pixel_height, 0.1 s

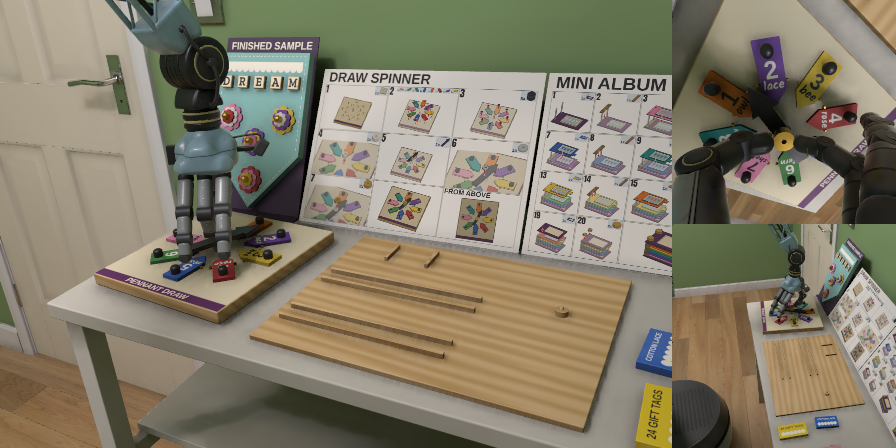R -237 435 1001, 0 99 -10, -2 -10 -99, 23, tips 0 -24 157, 30 105 171, 0 22 160, -30 105 171. Camera 495, -3 40 92, 100 8 0

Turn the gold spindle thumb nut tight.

R217230058499460500502t500498500i500500500m500500500r500500500
